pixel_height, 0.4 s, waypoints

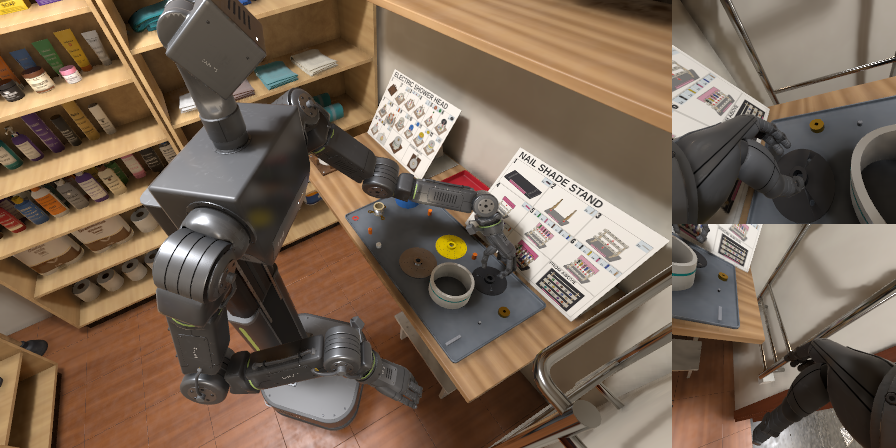R 40 787 204, 0 100 0, 96 0 -27, 81, tips 13 -10 103, 18 89 104, 3 90 105, -11 90 102, -24 88 86. L 368 857 523, -20 95 -26, -79 0 62, 38, tips 13 -14 105, 20 -65 105, 5 -64 105, -8 -34 55, -18 -33 50. Base. Camera 925, -8 75 65, 99 11 0

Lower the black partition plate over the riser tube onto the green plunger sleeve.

R393382138500500500500t500500500 L489276023500500500501t500500500i500500500m500500500r500500500l500499500 B500500500
